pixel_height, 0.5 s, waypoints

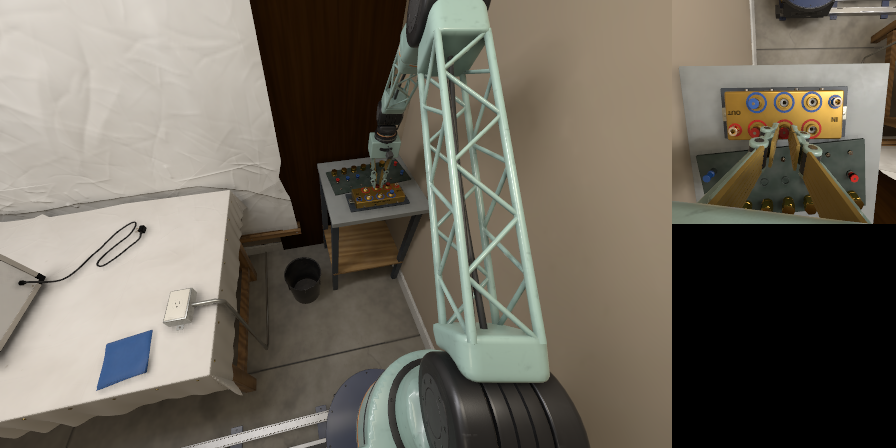R 201 772 908, 0 100 0, -100 0 -5, 20. Camera 859, 0 77 64, 100 0 0

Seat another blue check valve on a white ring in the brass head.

R377179099500500500511
